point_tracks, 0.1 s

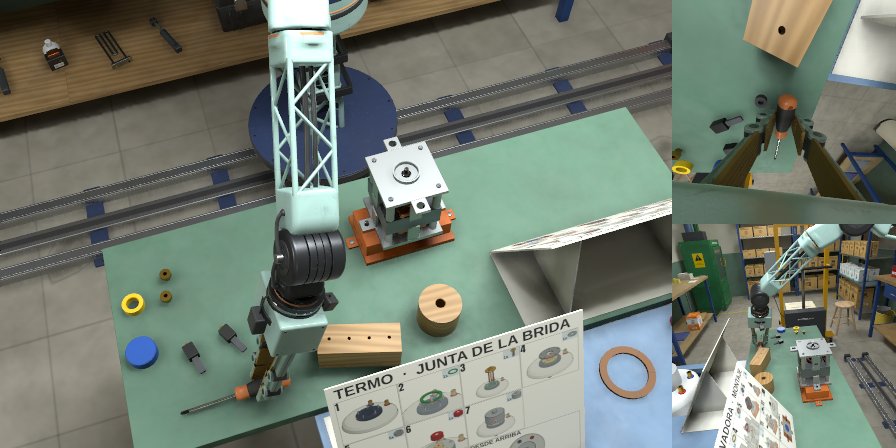R -128 279 1304, -26 69 67, 33 72 -61, 33. Base. Camera 1286, -3 -53 -85
0: (277.5, 339.8, 1.223)
1: (259.7, 366.4, 1.320)
2: (267.5, 391.7, 1.288)
base: (0.000, 0.000, 0.000)

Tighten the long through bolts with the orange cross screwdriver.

0: (278.3, 340.8, 1.227)
1: (262.3, 374.8, 1.314)
2: (265.3, 384.6, 1.301)
